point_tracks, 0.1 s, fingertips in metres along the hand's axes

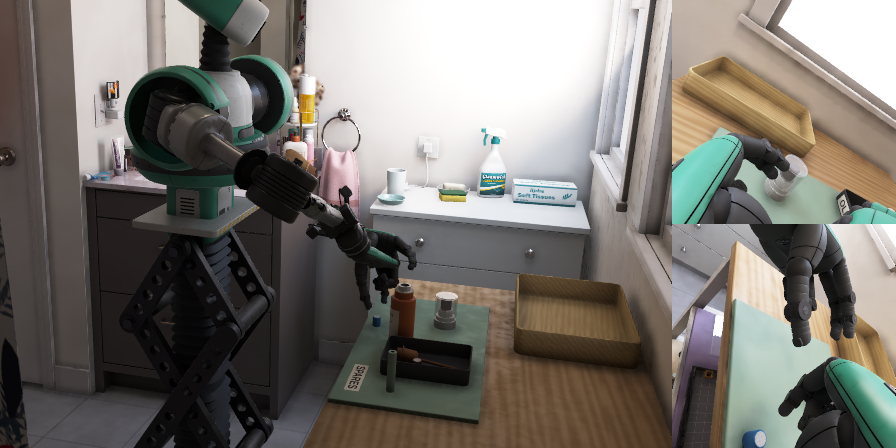R 89 168 1708, 11 99 13, 69 -17 70, 22, tips 15 21 124, 15 72 126, 6 44 74, -10 40 66, -21 39 60. L 127 90 1773, 16 57 -80, -98 1 -18, 76, tips 15 -1 124, 24 -92 126, 7 -93 125, -10 -40 66, -22 -40 59. Base. Camera 1529, 4 -96 -27
0: (369.7, 245.8, 1.693)
1: (369.1, 301.5, 1.694)
2: (381.5, 297.0, 1.723)
3 thumb: (0.015, 0.021, 0.124)
4 index: (0.015, 0.072, 0.126)
5 middle: (0.006, 0.044, 0.074)
6 ring: (-0.010, 0.040, 0.066)
7 little: (-0.021, 0.039, 0.060)
10: (379.6, 231.5, 1.869)
11: (369.8, 262.6, 1.764)
12: (410.6, 261.6, 1.782)
13 thumb: (0.015, -0.001, 0.124)
14 index: (0.024, -0.092, 0.126)
15 middle: (0.007, -0.093, 0.125)
16 ring: (-0.010, -0.040, 0.066)
17 little: (-0.022, -0.040, 0.059)
base: (0.000, 0.000, 0.000)

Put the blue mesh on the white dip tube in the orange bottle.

0: (370.1, 255.5, 1.697)
1: (370.5, 310.7, 1.700)
2: (381.0, 306.7, 1.725)
3 thumb: (0.015, 0.025, 0.124)
4 index: (0.015, 0.065, 0.126)
5 middle: (0.007, 0.043, 0.075)
6 ring: (-0.010, 0.040, 0.065)
10: (379.6, 231.6, 1.869)
11: (369.8, 262.7, 1.764)
12: (410.7, 261.7, 1.782)
13 thumb: (0.015, -0.002, 0.124)
14 index: (0.024, -0.093, 0.125)
